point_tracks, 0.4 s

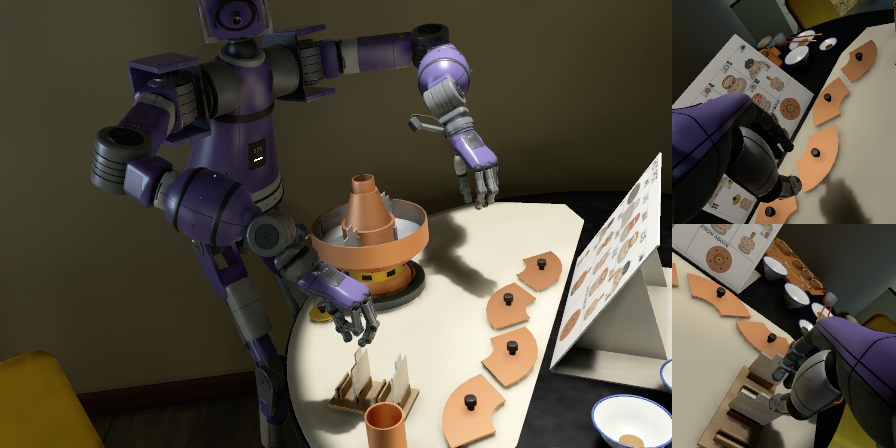R 33 185 1010, 19 91 37, 88 1 -47, 14, tips 14 32 125, 24 62 126, 6 61 126, -10 40 66. L 288 -51 1258, 13 91 40, -45 -30 84, 29, tips 15 -25 124, 24 -69 125, 6 -69 125, -10 -40 66. Base. Camera 712, -14 -91 -40
0: (341.1, 270.9, 0.966)
1: (345.5, 333.2, 1.019)
2: (364.1, 335.1, 1.002)
3: (0.014, 0.032, 0.125)
4: (0.024, 0.062, 0.126)
5: (0.006, 0.061, 0.126)
6: (-0.010, 0.040, 0.066)
10: (471.1, 142.9, 1.211)
11: (466.4, 195.3, 1.279)
12: (481.4, 201.6, 1.238)
13: (0.015, -0.025, 0.124)
14: (0.024, -0.069, 0.125)
15: (0.006, -0.069, 0.125)
16: (-0.010, -0.040, 0.066)
base: (0.000, 0.000, 0.000)

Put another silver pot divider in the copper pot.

0: (343.1, 283.0, 0.974)
1: (347.2, 344.5, 1.026)
2: (365.6, 346.8, 1.009)
3: (0.015, 0.032, 0.125)
4: (0.024, 0.061, 0.126)
10: (471.2, 143.0, 1.211)
11: (466.4, 195.5, 1.279)
12: (481.5, 201.7, 1.237)
13: (0.015, -0.025, 0.125)
14: (0.023, -0.069, 0.125)
16: (-0.010, -0.040, 0.067)
